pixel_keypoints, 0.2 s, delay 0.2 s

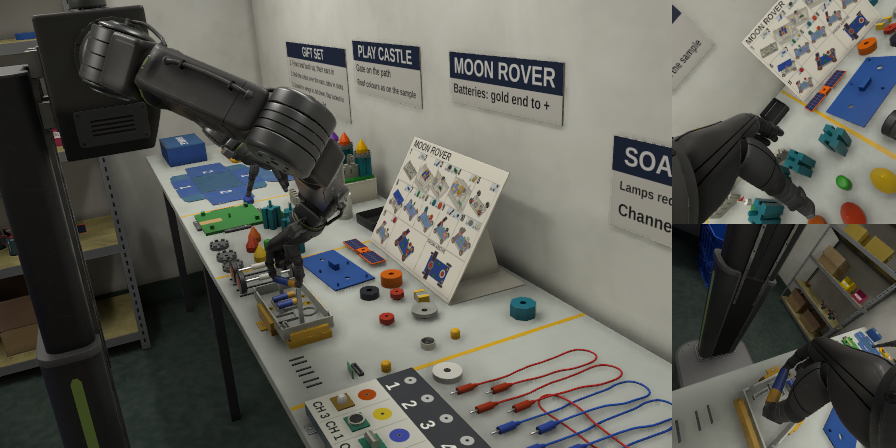R -95 105 1206, 7 95 30, -80 -13 58, 30, tips 12 9 105, 12 67 105, 5 38 53, -9 35 47, -18 35 43. L -183 -88 1688, 9 93 34, -97 15 -16, 81, tips 13 10 103, 18 -89 104, 3 -90 105, -11 -90 102, -24 -88 86. Base. Camera 1451, -9 -93 -35

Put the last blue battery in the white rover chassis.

R445488518453580519445571518t501513499i501487498m500500500r500499501l501499501 B500500500
